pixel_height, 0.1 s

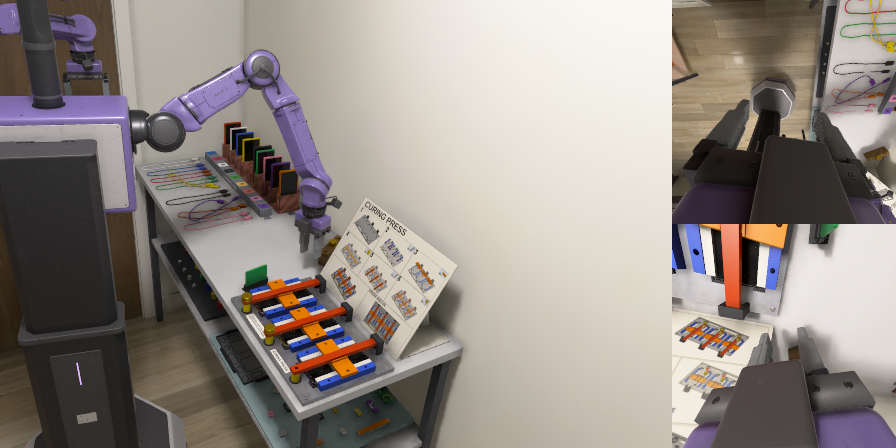R 0 841 1366, 0 100 -1, -80 0 60, 38. L -719 549 1672, 0 100 0, 95 0 32, 94. Base. Camera 923, 4 48 88, 100 -9 0

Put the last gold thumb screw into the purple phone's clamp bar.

R321240081500447500500 L088100374
